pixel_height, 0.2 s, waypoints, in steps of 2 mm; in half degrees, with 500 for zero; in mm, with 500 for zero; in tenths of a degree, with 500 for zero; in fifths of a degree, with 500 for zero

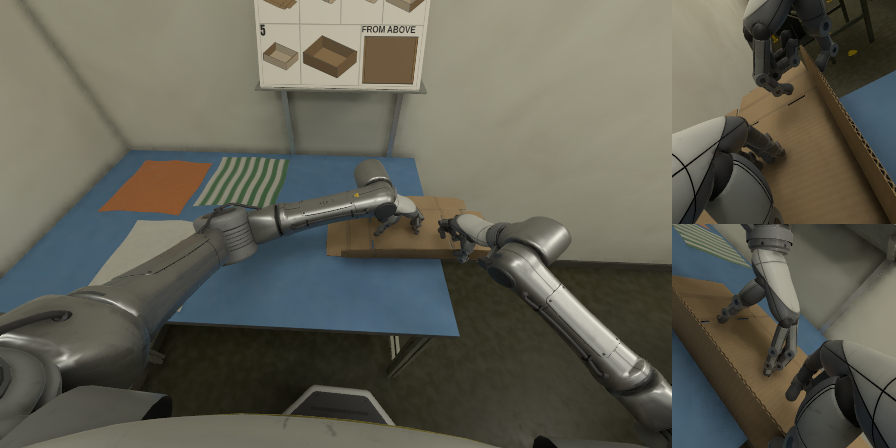R 308 561 391, -5 99 13, -36 -14 92, 25, tips 15 23 122, 17 81 123, 6 47 80, -11 43 72. L 185 593 465, -4 100 0, -98 -4 -21, 104, tips 9 10 133, 25 -113 135, 7 -114 135, -11 -113 132. Base. Head 5 50. Camera 1413, 0 77 64, 100 0 0

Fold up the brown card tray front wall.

R448249424500500500501t500499500i500500500m500500500r500500500 L395233408498501503500t500500500i500500500m503504501r500500500 B500500500
